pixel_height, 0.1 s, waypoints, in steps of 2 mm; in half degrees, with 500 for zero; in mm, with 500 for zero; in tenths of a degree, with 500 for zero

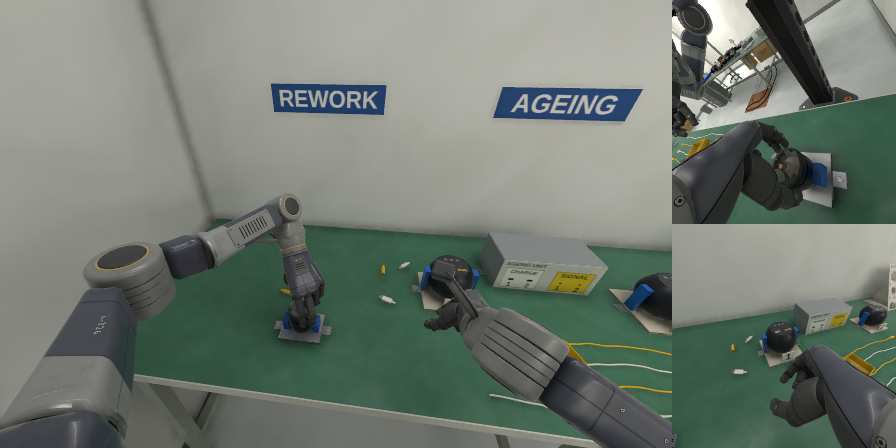R 193 432 324, -35 85 40, 75 0 66, 14, tips 15 26 125, 15 67 125, 6 43 75, -10 40 67, -22 39 60. L -84 516 411, 0 100 -1, -45 1 89, 62, tips 15 -8 125, 24 -85 126, 6 -85 126, -10 -40 66, -22 -39 59. Base. Camera 1372, 0 56 83, 100 0 0

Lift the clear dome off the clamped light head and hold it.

R436316470500500500501t500500500i500501500m500500500l501500500 L300308428500498500492t500496500i500503500m500505500r500500500l500500500 B500500500
